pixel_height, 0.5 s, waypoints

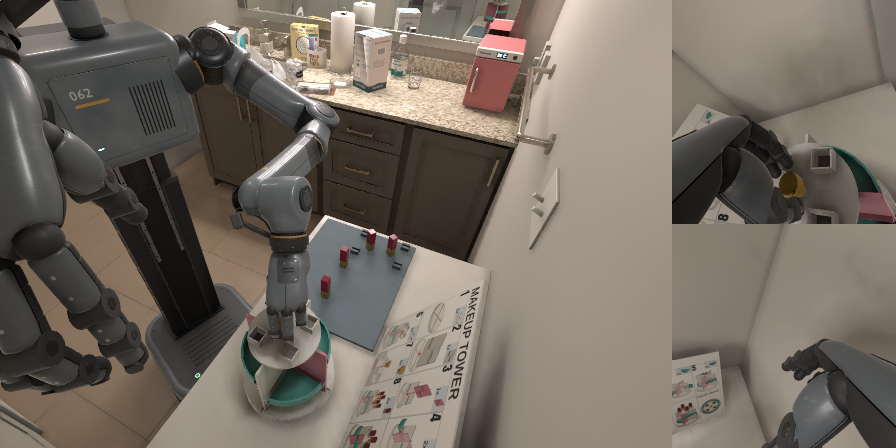R -142 191 153, 15 97 18, 24 14 -96, 96, tips 17 -13 122, 29 106 123, 6 107 125, -18 107 121. L -79 552 346, -1 100 0, -9 0 100, 32, tips 17 -22 124, 26 -71 124, 6 -71 125, -13 -40 66. Camera 769, 2 68 74, 100 -3 0

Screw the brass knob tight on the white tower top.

R121273578 L283320216501376500499t500500500i500500500r500499499
